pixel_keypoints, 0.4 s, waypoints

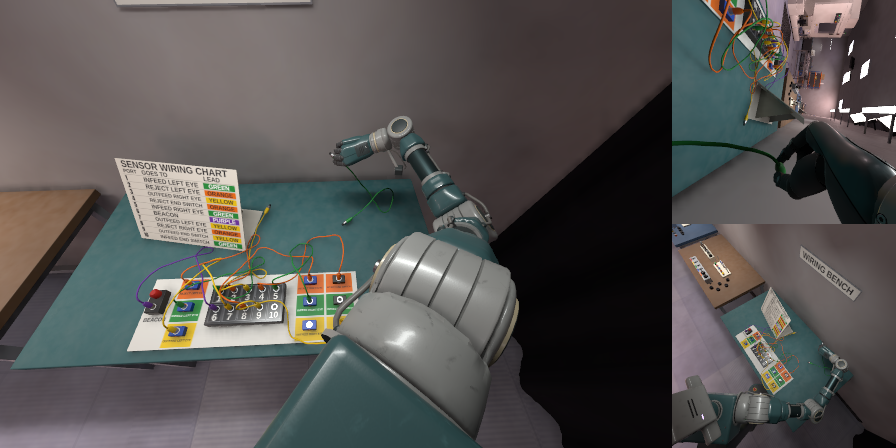R 7 -220 766, -54 -15 83, -76 50 -41, 3, tips 12 33 124, 18 56 126, 7 45 63, -10 43 56, -22 41 51. Base. Head -53 55. Camera 750, 0 -57 -82

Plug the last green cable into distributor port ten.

R509365395489370408486372413t504513496i501486495m500500500r500499501l501500501 B500500500 E500499
